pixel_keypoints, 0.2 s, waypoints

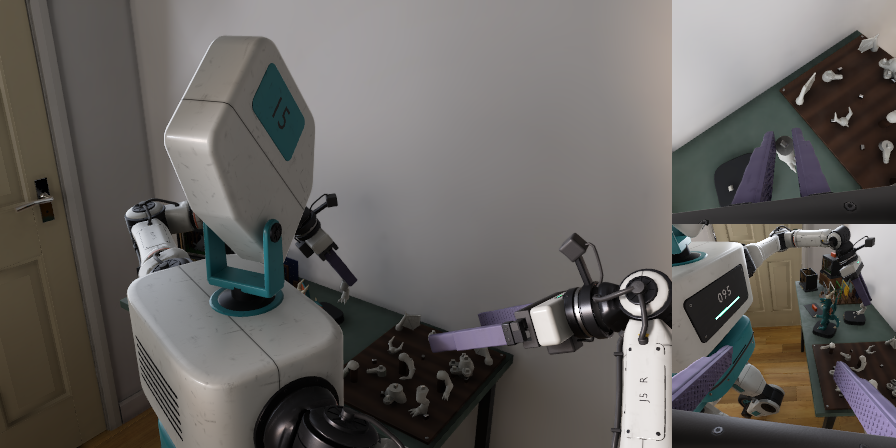R 187 155 856, -70 25 67, 67 -10 73, 128. L 29 128 1428, 54 68 49, 38 32 -87, 21. Camera 1533, -1 -93 -37

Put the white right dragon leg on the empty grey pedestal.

R703640500 L473521525502575525501569512
